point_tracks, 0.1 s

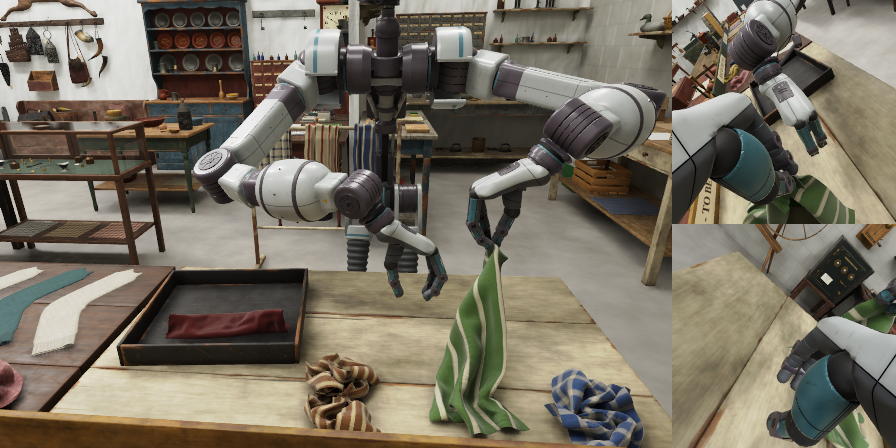R 171 146 1000, 3 97 24, 100 -1 -8, 40, tips 21 28 153, 30 88 155, 6 88 154. L 305 27 894, -1 93 36, 99 5 -10, 0, tips 20 -46 154, 31 -61 154, 6 -61 155. Base. Camera 1402, -2 -93 -36
0: (412.4, 236.5, 0.971)
1: (398.3, 288.3, 1.003)
2: (425.5, 288.3, 0.998)
3: (0.021, 0.028, 0.153)
4: (0.030, 0.088, 0.155)
5: (0.006, 0.088, 0.154)
10: (496.8, 178.4, 0.850)
11: (493.5, 237.0, 0.893)
12: (483.2, 236.4, 0.895)
13: (0.020, -0.046, 0.154)
14: (0.031, -0.061, 0.154)
15: (0.006, -0.061, 0.155)
base: (0.000, 0.000, 0.000)

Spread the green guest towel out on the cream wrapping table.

0: (419.5, 232.8, 0.991)
1: (406.6, 285.4, 1.012)
2: (433.4, 284.6, 1.010)
3: (0.021, 0.027, 0.153)
5: (0.006, 0.089, 0.155)
10: (496.9, 178.4, 0.850)
11: (493.5, 237.0, 0.893)
12: (483.2, 236.5, 0.895)
13: (0.024, -0.073, 0.143)
14: (0.029, -0.045, 0.147)
15: (0.007, -0.052, 0.150)
